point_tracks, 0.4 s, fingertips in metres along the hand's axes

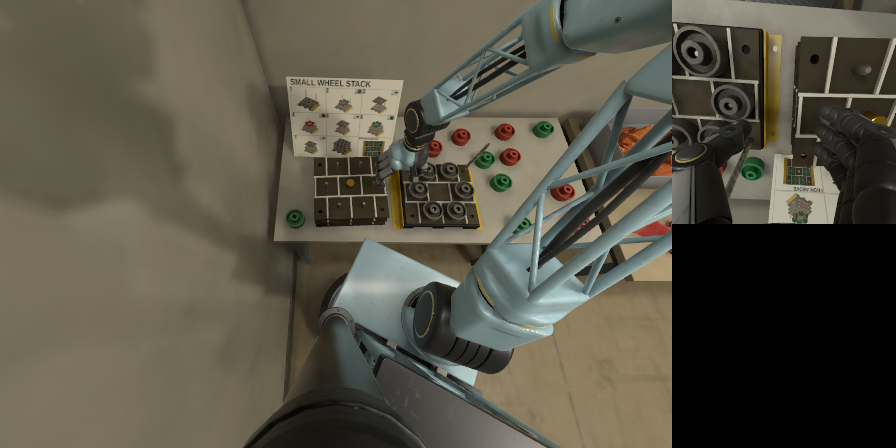R 215 -167 806, 0 32 95, -100 0 0, 87, tips 0 -56 176, 30 54 178, 0 54 178, -30 53 178. Base. Camera 869, 0 -33 -94
0: (406.5, 154.9, 0.692)
1: (411.5, 175.4, 0.806)
2: (381.0, 175.4, 0.805)
3 thumb: (0.000, -0.056, 0.176)
4 index: (0.030, 0.054, 0.178)
5 middle: (0.000, 0.054, 0.178)
6 ring: (-0.030, 0.053, 0.178)
base: (0.000, 0.000, 0.000)

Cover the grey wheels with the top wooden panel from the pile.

0: (374.2, 151.0, 0.686)
1: (383.4, 172.3, 0.801)
2: (352.9, 172.6, 0.799)
6 ring: (-0.030, 0.054, 0.178)
